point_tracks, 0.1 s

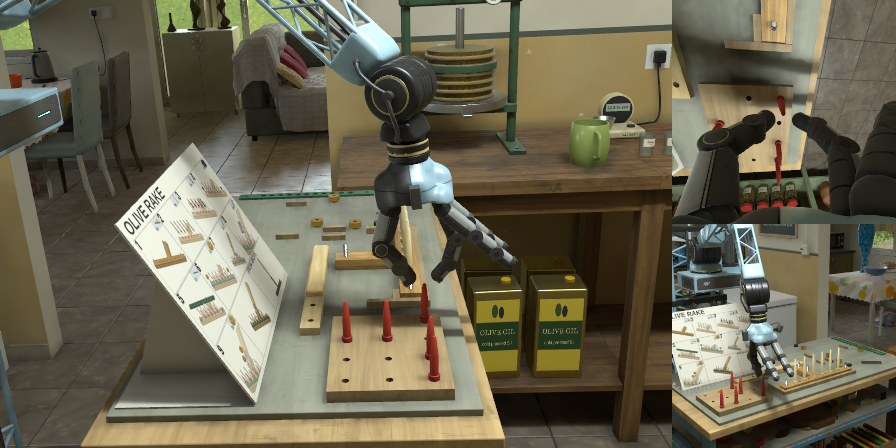R 133 69 1095, 15 93 34, 99 -13 -8, 22, tips 0 -24 176, 30 122 159, 0 21 178, -30 124 158. Base. Camera 565, -5 -94 -34
0: (413.1, 194.4, 1.054)
1: (408.5, 270.4, 1.096)
2: (435.8, 266.9, 1.093)
3: (0.000, -0.024, 0.176)
4: (0.030, 0.122, 0.159)
5: (0.000, 0.021, 0.178)
6: (-0.030, 0.124, 0.158)
base: (0.000, 0.000, 0.000)

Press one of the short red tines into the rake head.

0: (413.2, 195.8, 1.055)
1: (408.6, 271.7, 1.097)
2: (435.8, 268.3, 1.094)
3: (0.000, -0.023, 0.176)
4: (0.030, 0.125, 0.157)
5: (0.000, 0.022, 0.178)
